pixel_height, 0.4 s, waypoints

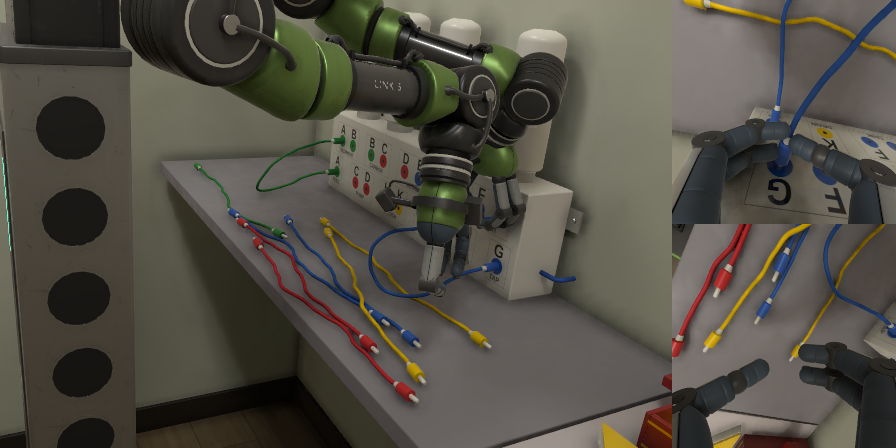R 168 343 763, 18 96 22, 37 -27 89, 26, tips 0 -22 129, 12 21 131, -12 21 131. L 260 324 957, 10 99 6, -57 1 82, 3, tips 0 13 129, 12 -3 131, -12 -11 131. Base. Camera 436, 3 34 94, 100 -9 0

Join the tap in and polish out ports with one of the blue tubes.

R442284094500499500501t500499500i500501499m500500500 L493222116501501499497t500496498i500503498m500503498 B500500500
